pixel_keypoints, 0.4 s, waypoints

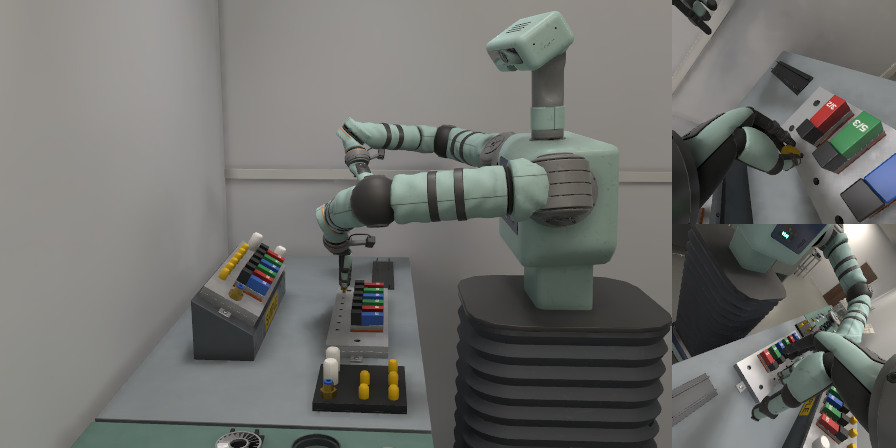R 79 -40 1652, 0 97 23, 22 22 -95, 80, tips 13 -7 104, 18 86 105, 4 86 105. L 21 139 1552, 1 98 21, -8 21 -97, 10, tips 13 -27 105, 19 -48 106, 3 -49 105. Base. Camera 549, 0 -97 -22

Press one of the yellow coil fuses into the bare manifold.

R531404500525469498535481502t500499500i500500500m500500500 L507515504507590508507587502t501488496i499508497m501504499 B500500500
